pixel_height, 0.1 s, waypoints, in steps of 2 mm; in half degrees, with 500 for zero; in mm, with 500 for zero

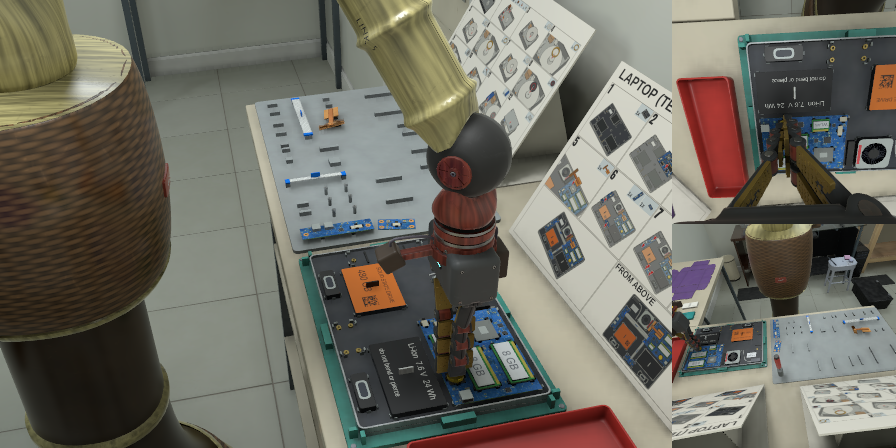R 113 639 643, 0 100 0, -19 0 98, 0. Camera 1539, -3 56 83, 100 5 0

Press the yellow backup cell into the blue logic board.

R455363447500499499500
